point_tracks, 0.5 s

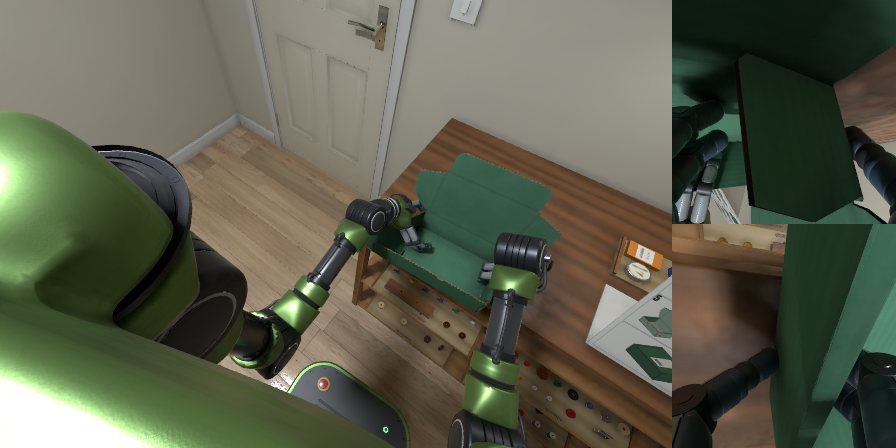R 404 145 771, -4 28 96, -91 -40 8, 4, tips 0 -11 143, 12 12 145, -12 9 144. L 255 17 844, 75 43 50, 24 -88 40, 80, tips 0 49 145, 12 -50 146, -12 -48 147. Base. Head 33 57. Camera 1551, 0 -54 -84
0: (520.3, 274.0, 0.656)
1: (495.4, 281.1, 0.770)
2: (486.6, 277.3, 0.772)
3: (0.000, -0.011, 0.143)
4: (0.012, 0.012, 0.145)
5: (-0.012, 0.009, 0.144)
10: (397.9, 209.7, 0.783)
11: (427.2, 213.4, 0.864)
12: (422.9, 245.1, 0.824)
13: (0.000, 0.049, 0.145)
14: (0.012, -0.050, 0.146)
15: (-0.012, -0.048, 0.147)
base: (0.000, 0.000, 0.000)
head: (0.570, 0.997)

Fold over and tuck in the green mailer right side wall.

0: (506.5, 267.3, 0.670)
1: (492.8, 281.0, 0.776)
2: (484.7, 278.4, 0.781)
3: (0.000, 0.010, 0.132)
4: (0.012, -0.009, 0.135)
5: (-0.012, -0.007, 0.137)
10: (397.3, 211.7, 0.790)
11: (425.9, 216.8, 0.868)
12: (421.9, 243.9, 0.836)
14: (0.012, -0.038, 0.147)
